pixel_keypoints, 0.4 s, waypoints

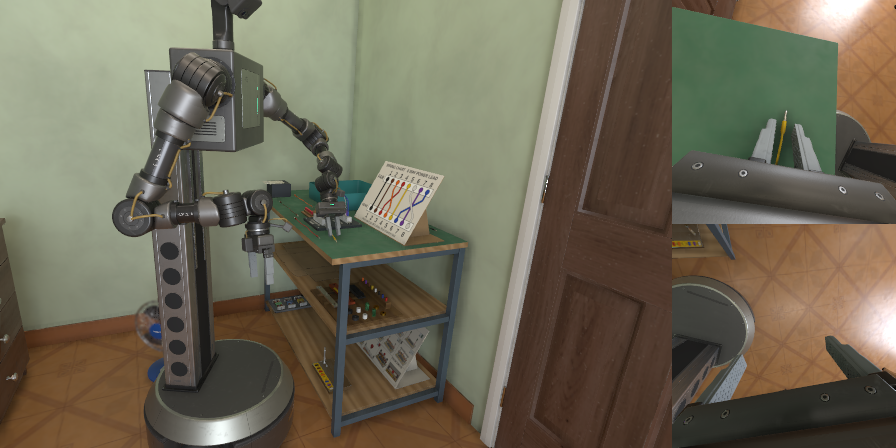R -210 147 1089, 5 99 9, 53 5 -84, 110. L -7 35 1492, 14 96 -24, -94 5 -35, 23. Base. Camera 1265, 5 -96 -28

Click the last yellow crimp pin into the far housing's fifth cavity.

R422513499 L493472500495516501499515496 B500500500
